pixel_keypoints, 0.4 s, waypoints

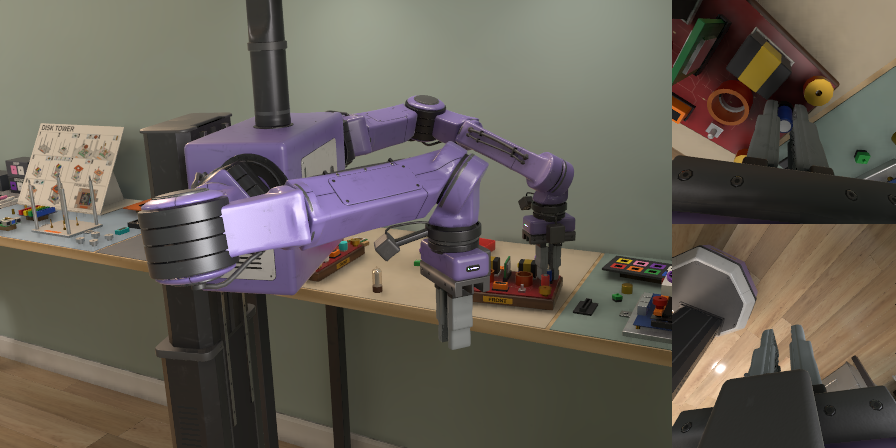R 155 145 972, 5 96 28, 35 24 -91, 16. L 441 102 1548, 6 96 27, 99 -9 10, 14. Base. Camera 600, -5 -96 -28

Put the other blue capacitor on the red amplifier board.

R615534500606652509627676490 L710489500720569501697573500 B500500500
